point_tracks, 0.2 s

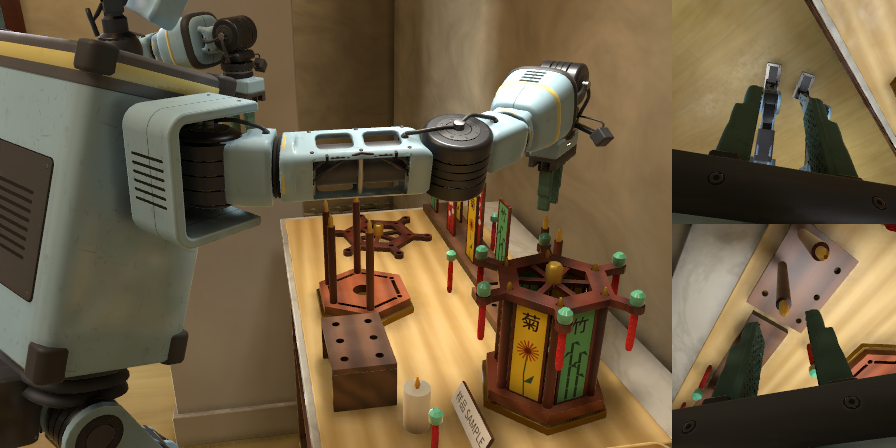R 378 -43 1157, 2 92 39, -59 33 -74, 34. L -203 -200 1414, 2 92 40, 75 24 -61, 34. Base. Camera 683, -3 -92 -40
0: (554.4, 133.5, 1.110)
1: (552.0, 194.5, 1.176)
2: (541.7, 203.6, 1.137)
10: (237.4, 76.0, 1.366)
11: (250.2, 133.4, 1.397)
12: (233.8, 129.5, 1.430)
base: (0.000, 0.000, 0.000)

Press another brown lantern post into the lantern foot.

0: (554.2, 136.7, 1.112)
1: (552.3, 197.3, 1.179)
2: (541.7, 206.6, 1.139)
10: (237.3, 76.1, 1.366)
11: (250.1, 133.5, 1.397)
12: (233.7, 129.6, 1.430)
